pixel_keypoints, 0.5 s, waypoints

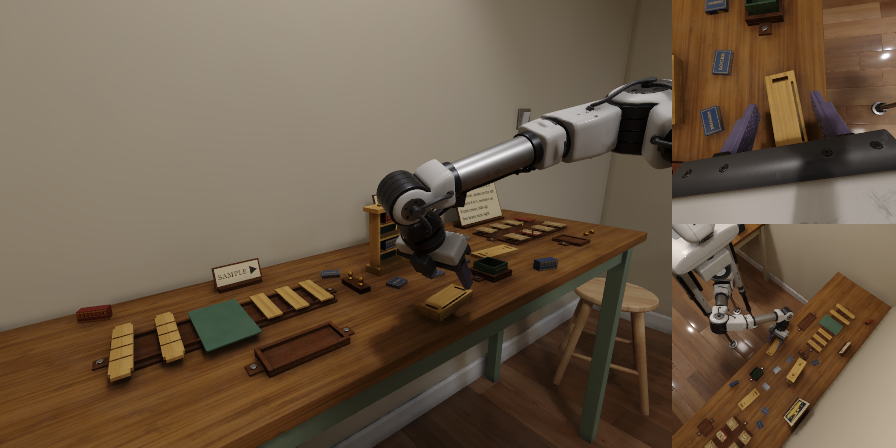R 212 99 625, 50 62 60, 67 16 -72, 62. Base. Camera 1142, -4 -97 -25

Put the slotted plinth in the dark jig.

R587554523590595520628615522 B500500500
